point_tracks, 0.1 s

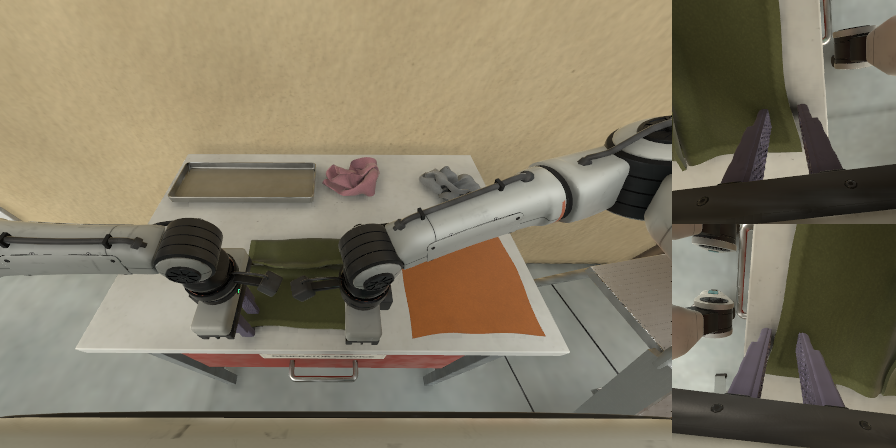R 36 195 503, -1 61 79, 1 -79 61, 30. L -170 190 506, 0 61 79, 0 79 -61, 33. Base. Head 0 52. Camera 1331, 0 -62 -79
0: (358.5, 299.8, 0.407)
1: (354.0, 336.3, 0.487)
2: (353.0, 309.9, 0.518)
10: (228.7, 295.4, 0.412)
11: (245.8, 333.5, 0.490)
12: (251.4, 306.2, 0.522)
base: (0.000, 0.000, 0.000)
head: (0.002, 0.907)

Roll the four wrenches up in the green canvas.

0: (358.4, 299.3, 0.410)
1: (353.9, 335.4, 0.490)
2: (353.0, 310.7, 0.519)
10: (229.2, 294.3, 0.414)
11: (246.3, 331.7, 0.493)
12: (251.5, 306.6, 0.523)
head: (0.002, 0.908)
